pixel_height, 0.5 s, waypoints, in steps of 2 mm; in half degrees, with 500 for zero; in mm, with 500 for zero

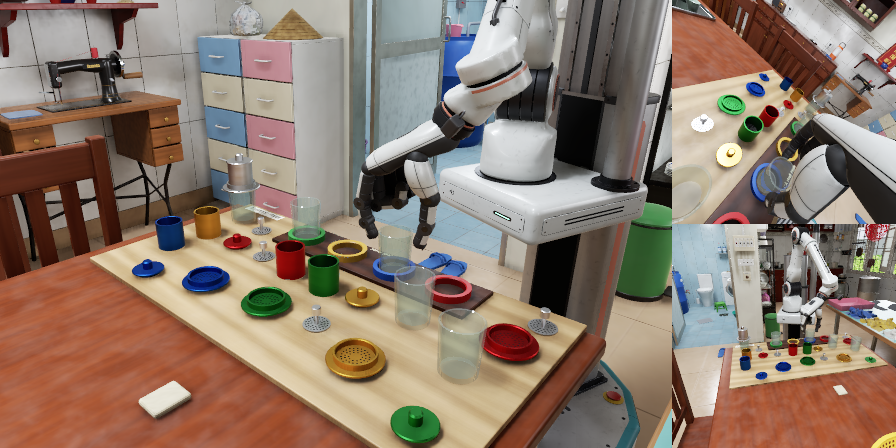R 95 348 801, 2 100 -1, -86 2 52, 41, tips 21 24 177, 21 109 178, 9 63 94, -14 59 83, -31 59 74. Camera 1189, 0 38 92, 100 1 0

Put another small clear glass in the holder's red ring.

R397215437500500500502t500499500i500502500m500499510r500498510l502497510
